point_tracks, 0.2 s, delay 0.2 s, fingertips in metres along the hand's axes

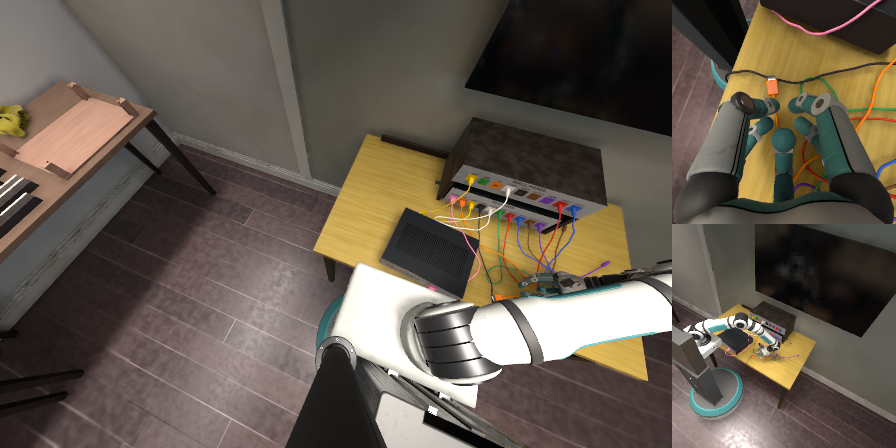R 665 233 783, -64 28 72, 66 -28 70, 27, tips 0 -22 147, 21 -7 147, 13 18 147, 12 -17 93, -21 -7 147. Base. Camera 1638, 0 -42 -91
0: (573.2, 286.9, 0.697)
1: (524.6, 292.9, 0.767)
2: (525.6, 286.3, 0.800)
3 thumb: (0.000, -0.022, 0.147)
4 index: (0.021, -0.007, 0.147)
5 middle: (0.013, 0.018, 0.147)
6 ring: (0.012, -0.017, 0.093)
7 little: (-0.021, -0.007, 0.147)
base: (0.000, 0.000, 0.000)

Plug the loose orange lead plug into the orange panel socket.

0: (566.4, 288.4, 0.703)
1: (518.9, 294.3, 0.774)
2: (520.3, 287.8, 0.806)
4 index: (0.021, -0.006, 0.147)
5 middle: (0.012, 0.016, 0.147)
6 ring: (0.012, -0.017, 0.094)
7 little: (-0.019, -0.006, 0.146)
